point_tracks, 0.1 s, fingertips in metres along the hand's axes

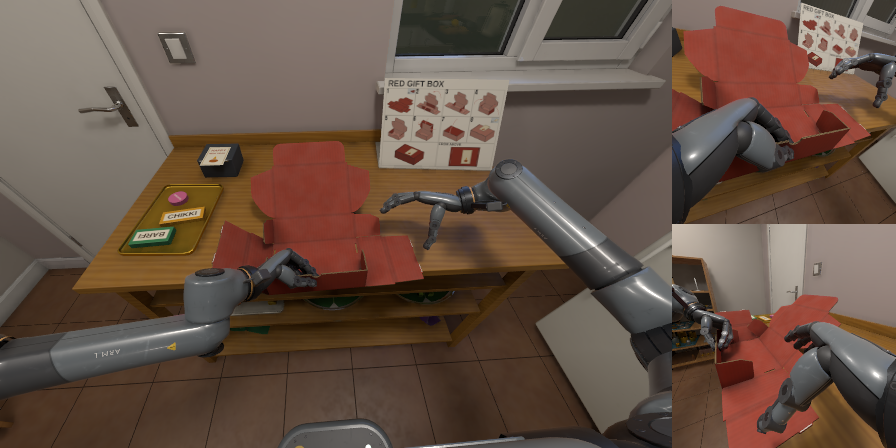R 170 8 620, -60 75 29, -72 -66 22, 96, tips 17 -20 118, 30 113 119, 6 114 120, -19 114 117. L -56 124 573, 73 48 48, 3 69 -72, 0, tips 17 -37 123, 24 -50 124, 6 -51 124, -13 -50 120. Base. Head -4 47. Camera 1406, 0 -68 -73
0: (439.0, 188.0, 0.585)
1: (422.9, 242.3, 0.607)
2: (386.1, 211.2, 0.632)
3 thumb: (0.017, -0.020, 0.118)
4 index: (0.030, 0.113, 0.119)
5 middle: (0.006, 0.114, 0.120)
6 ring: (-0.019, 0.114, 0.117)
10: (264.6, 255.5, 0.515)
11: (310.2, 281.1, 0.565)
12: (310.6, 273.6, 0.580)
13 thumb: (0.017, -0.037, 0.123)
14 index: (0.024, -0.050, 0.124)
15 middle: (0.006, -0.051, 0.124)
16 ring: (-0.013, -0.050, 0.120)
base: (0.000, 0.000, 0.000)
head: (-0.071, 0.821)

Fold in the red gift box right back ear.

0: (440.0, 187.5, 0.598)
1: (421.9, 240.6, 0.604)
2: (387.1, 208.5, 0.642)
6 ring: (-0.018, 0.114, 0.117)
10: (264.5, 255.9, 0.517)
11: (309.9, 281.3, 0.568)
12: (310.2, 273.9, 0.582)
13 thumb: (0.022, -0.073, 0.104)
14 index: (0.022, -0.030, 0.113)
15 middle: (0.006, -0.041, 0.118)
16 ring: (-0.013, -0.045, 0.117)
